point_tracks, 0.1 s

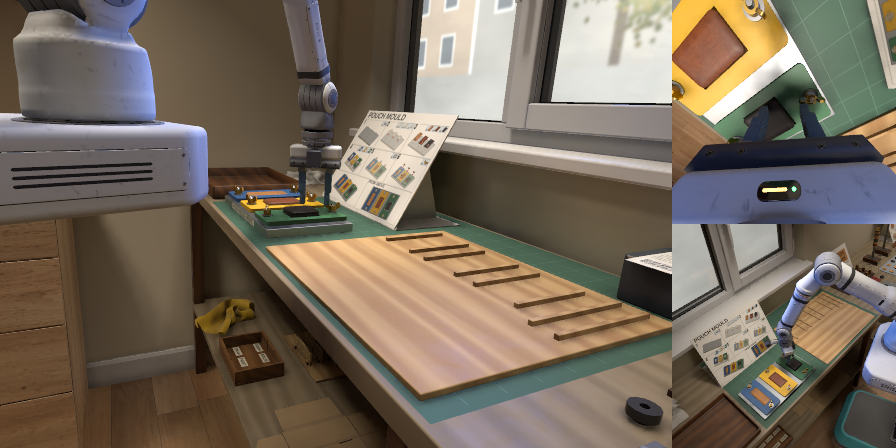R -49 -57 1055, -4 97 24, 100 6 -7, 44. Base. Camera 270, 5 -97 -24
0: (315.5, 144.8, 1.026)
1: (299.8, 197.1, 1.057)
2: (327.6, 198.7, 1.053)
base: (0.000, 0.000, 0.000)

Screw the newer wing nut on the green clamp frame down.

0: (316.1, 144.2, 1.045)
1: (300.5, 195.5, 1.077)
2: (327.8, 197.2, 1.072)
